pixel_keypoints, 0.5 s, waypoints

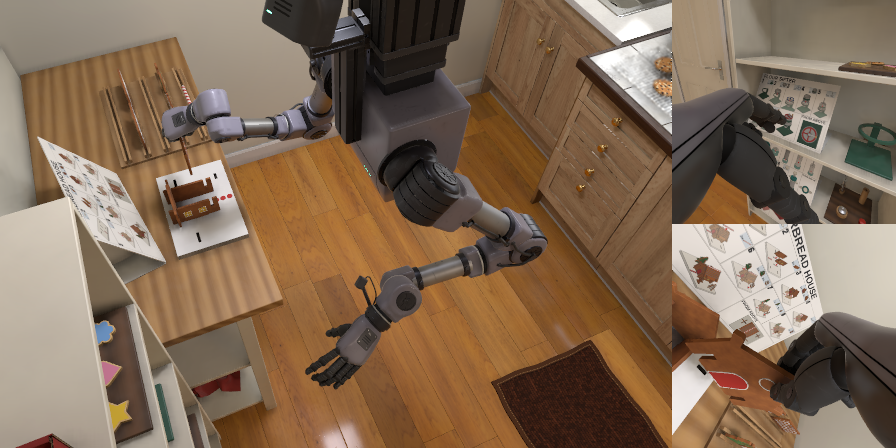R -447 -254 1601, -22 3 98, -93 31 -22, 2, tips 15 38 124, 21 55 125, 5 55 125, -12 43 56, -28 40 51. L -31 287 1249, -68 41 60, 30 -60 74, 96, tips 15 12 123, 26 -105 124, 5 -106 125, -16 -106 122, -40 -102 103. Base. Camera 1425, -1 -58 -81

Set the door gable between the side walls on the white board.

R341353500346365499341367500t502517494i499492497m500492496r500500500l500500500 L522667500492660500476720500 B477557499
